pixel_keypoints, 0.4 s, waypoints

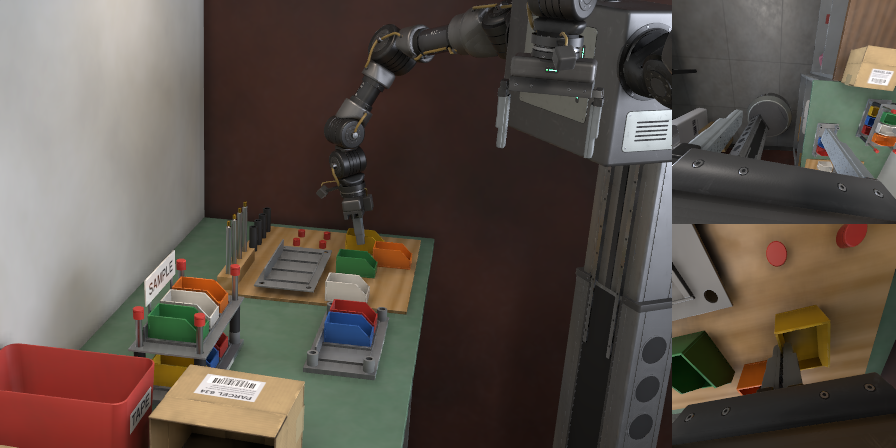R 64 39 2330, 16 94 29, 15 -32 94, 2. L 294 -114 1271, -4 94 33, -95 -14 29, 110. Base. Camera 840, 4 -94 -33

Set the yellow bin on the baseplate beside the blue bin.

R518427489525495491525492488 B500500500
